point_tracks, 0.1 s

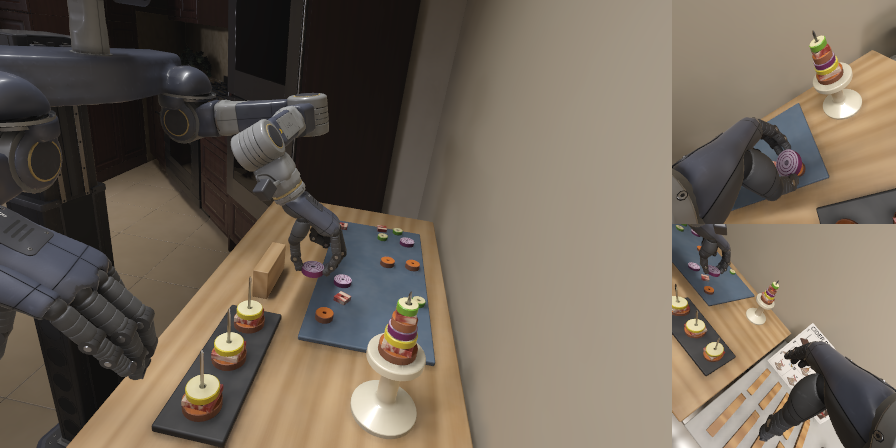R -230 107 345, -13 90 42, 98 4 21, 96, tips 15 -12 123, 21 106 124, 4 106 125, -13 107 122, -28 104 102. L -40 76 733, -12 90 41, -99 -11 -6, 35, tips 15 -21 124, 23 -70 125, 6 -70 125, -10 -42 56, -22 -42 51. Base. Camera 542, 12 -90 -42
0: (44.1, 222.4, 0.295)
1: (-8.1, 348.6, 0.333)
2: (141.6, 344.9, 0.358)
3: (0.015, -0.012, 0.123)
4: (0.021, 0.106, 0.124)
5: (0.004, 0.106, 0.125)
6: (-0.013, 0.107, 0.122)
7: (-0.028, 0.104, 0.102)
10: (320.1, 204.4, 0.684)
11: (298.3, 263.0, 0.732)
12: (327.9, 266.1, 0.735)
13: (0.015, -0.021, 0.124)
14: (0.023, -0.070, 0.125)
15: (0.006, -0.070, 0.125)
16: (-0.010, -0.042, 0.056)
17: (-0.022, -0.042, 0.051)
base: (0.000, 0.000, 0.000)

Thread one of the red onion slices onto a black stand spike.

0: (43.8, 222.5, 0.295)
1: (-8.4, 348.7, 0.333)
2: (141.3, 345.0, 0.357)
10: (299.1, 211.9, 0.640)
11: (281.6, 274.2, 0.688)
12: (304.5, 276.5, 0.690)
13: (0.016, -0.030, 0.122)
14: (0.023, -0.067, 0.125)
15: (0.006, -0.066, 0.124)
16: (-0.010, -0.042, 0.057)
17: (-0.021, -0.042, 0.051)
